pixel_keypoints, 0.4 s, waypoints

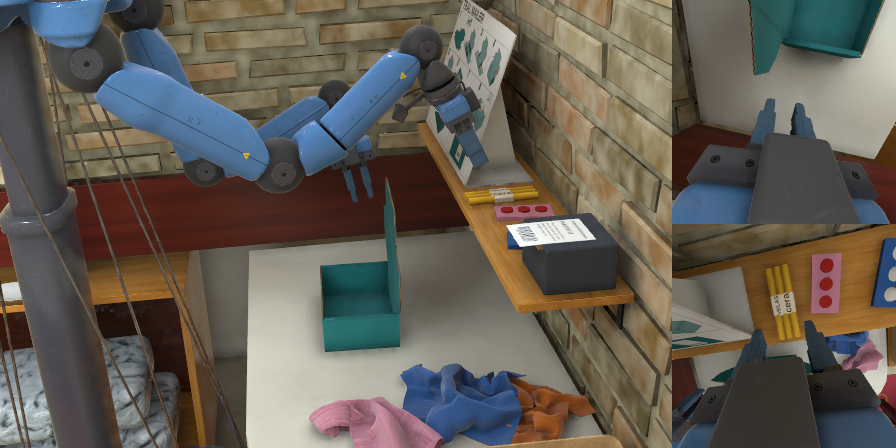R 253 -129 1585, 48 79 39, 9 40 -91, 52. L 58 -68 1945, 27 93 24, -96 25 8, 24. Base. Camera 946, -6 -91 -41

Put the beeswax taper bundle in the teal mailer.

R622308500644381500654400500 L511377500515457500534450500 B500500500
